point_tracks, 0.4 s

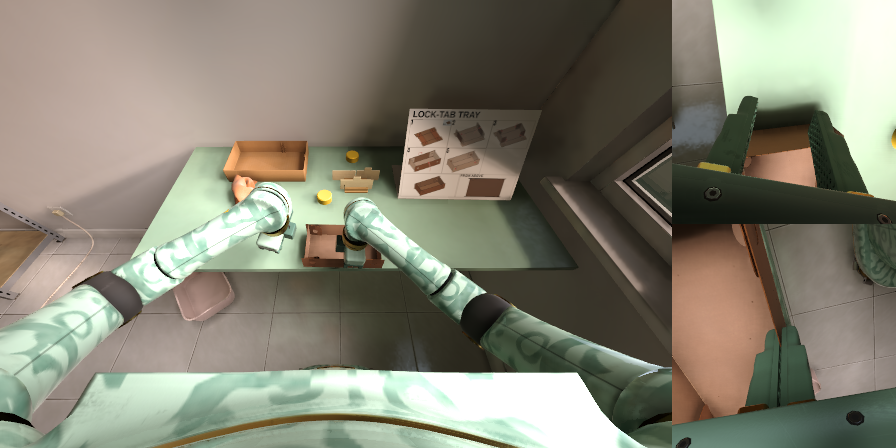R 35 106 646, -10 57 82, -2 82 -57, 0. L -150 38 611, -11 33 94, 24 -91 35, 40. Base. Head 0 54. Camera 1394, 0 -58 -81
0: (354.3, 238.7, 0.548)
1: (347.2, 256.7, 0.651)
2: (347.3, 263.1, 0.640)
10: (273.3, 222.3, 0.498)
11: (283.5, 226.9, 0.621)
12: (276.4, 247.4, 0.600)
base: (0.000, 0.000, 0.000)
head: (0.000, 0.948)

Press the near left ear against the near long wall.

0: (354.3, 238.7, 0.547)
1: (347.2, 256.7, 0.651)
2: (347.2, 263.1, 0.640)
10: (276.5, 218.2, 0.480)
11: (291.4, 233.0, 0.598)
12: (287.6, 253.8, 0.566)
